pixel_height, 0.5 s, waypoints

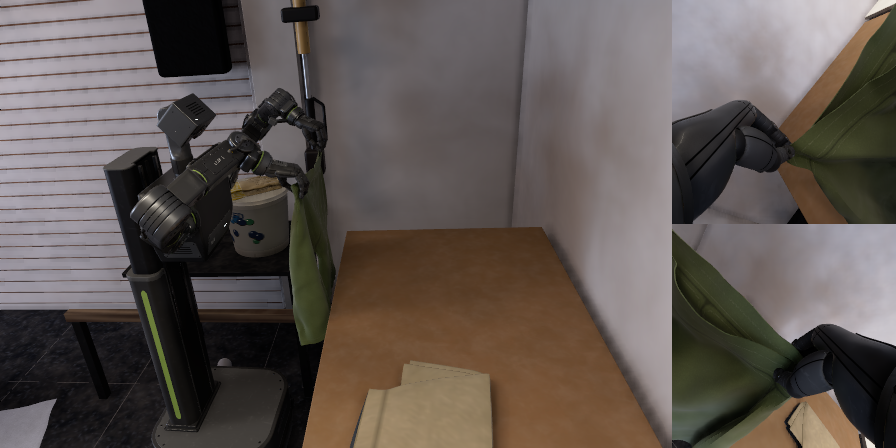R -143 515 1278, 26 97 4, 95 -26 17, 0, tips 15 42 101, 18 53 105, 3 48 104, -10 46 102, -23 48 92. L -95 500 1609, 23 97 -12, -87 26 43, 0, tips 14 -41 102, 14 -48 106, 4 -41 103, -10 -39 102, -23 -41 92. Base. Camera 888, -3 43 90, 100 8 0

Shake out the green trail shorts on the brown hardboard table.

R297193373t500512493i499486495m501496498r500500500l500500500 L318148388t502483491i502517493m500503499r500500500l500500500 B500500500
